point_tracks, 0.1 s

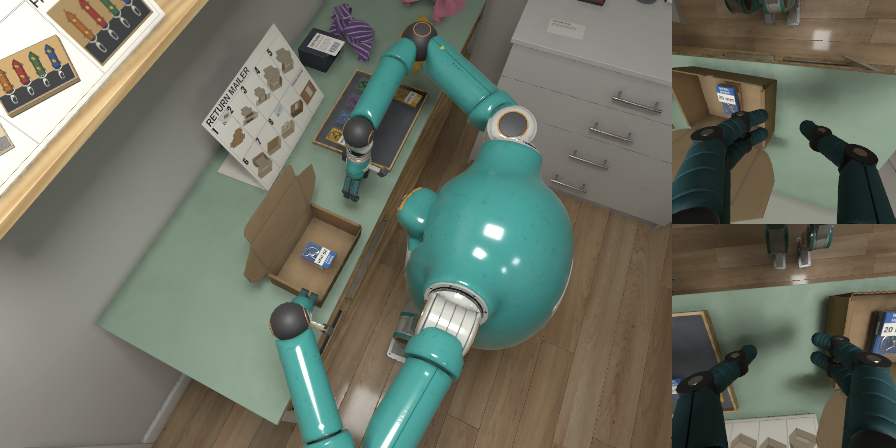R 65 -111 1223, 6 44 90, -46 81 -37, 60, tips 0 -39 145, 12 38 146, -12 37 146. L -82 214 1029, 1 14 99, -42 90 -12, 35, tips 0 26 146, 12 -25 147, -12 -25 147. Base. Camera 2032, -5 -43 -90
0: (357.7, 159.5, 1.115)
1: (364.2, 173.0, 1.237)
2: (351.8, 194.7, 1.208)
3: (0.000, -0.039, 0.145)
4: (0.012, 0.038, 0.146)
5: (-0.012, 0.037, 0.146)
10: (295.1, 316.3, 0.910)
11: (295.5, 323.3, 1.025)
12: (305.2, 302.1, 1.032)
13: (0.000, 0.026, 0.146)
14: (0.012, -0.025, 0.147)
15: (-0.012, -0.025, 0.147)
base: (0.000, 0.000, 0.000)

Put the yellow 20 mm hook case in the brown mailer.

0: (354.4, 143.7, 1.139)
1: (361.7, 158.3, 1.261)
2: (349.1, 179.4, 1.232)
5: (-0.012, 0.038, 0.146)
10: (295.1, 316.3, 0.910)
11: (295.4, 323.4, 1.026)
12: (305.2, 302.1, 1.032)
15: (-0.012, -0.026, 0.147)
